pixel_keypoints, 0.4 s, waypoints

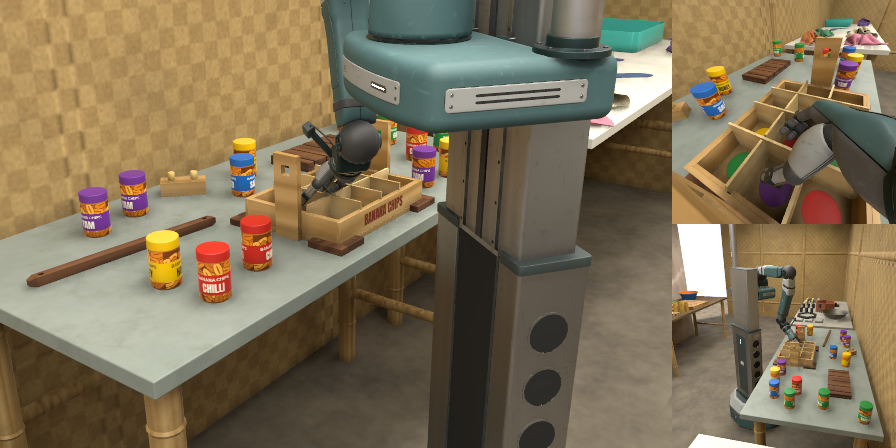R -45 -57 1522, -61 60 51, 46 -25 85, 61, tips 15 8 125, 21 84 126, 4 84 126. Base. Camera 572, -1 -93 -37

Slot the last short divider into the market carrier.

R511367491463434489483421493t500500500i500500500m500501499 B500500500
